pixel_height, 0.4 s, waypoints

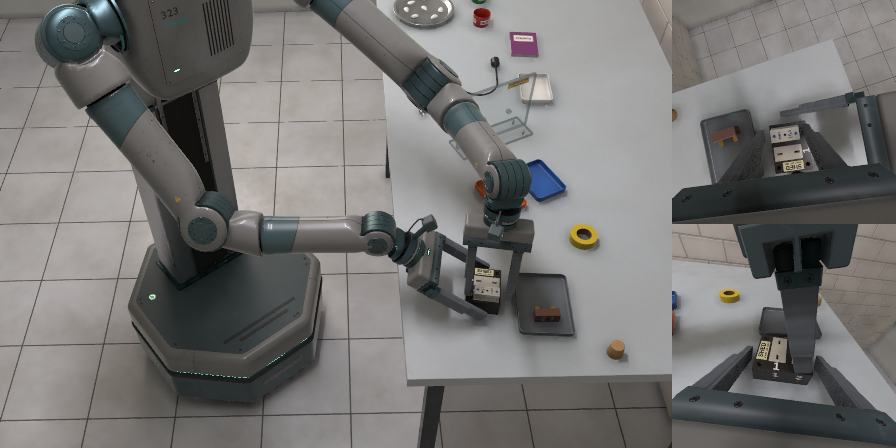R 272 1311 959, 83 54 -14, -17 0 -99, 114. L 280 1278 933, -5 97 -26, -99 0 17, 70. Camera 1332, -2 75 66, 100 2 0

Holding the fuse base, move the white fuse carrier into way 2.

R478286029500501501500 L488287060499501500500
